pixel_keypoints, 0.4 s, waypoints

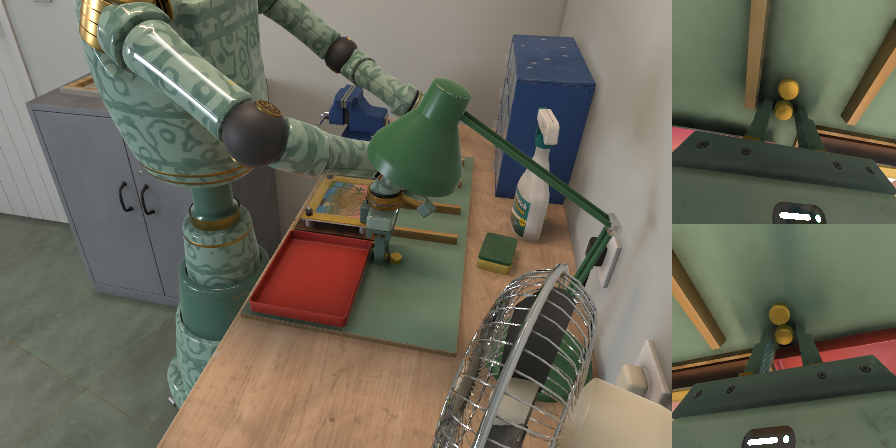R 94 59 1039, 0 82 57, -26 55 -79, 33. L 171 -102 1277, 1 84 55, -26 53 -81, 34. Base. Camera 1534, -1 -83 -56

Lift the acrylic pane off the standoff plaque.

R547430468548497473542520473 L570339477565417475568403477 B500500500
